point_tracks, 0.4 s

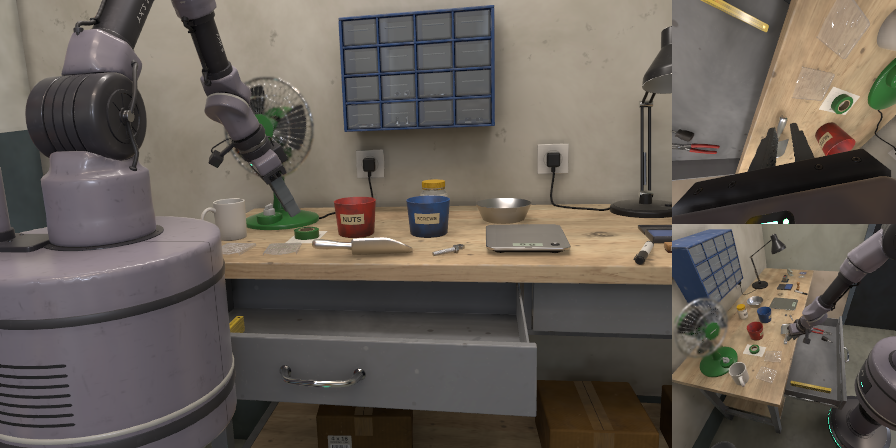R -96 -36 1355, 42 75 51, -39 -36 85, 23. Camera 520, -6 -98 -21
0: (262.4, 160.4, 1.294)
1: (292.9, 209.3, 1.336)
2: (286.2, 202.4, 1.373)

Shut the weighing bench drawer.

0: (276.2, 164.5, 1.206)
1: (300.3, 219.7, 1.249)
2: (300.0, 215.3, 1.267)
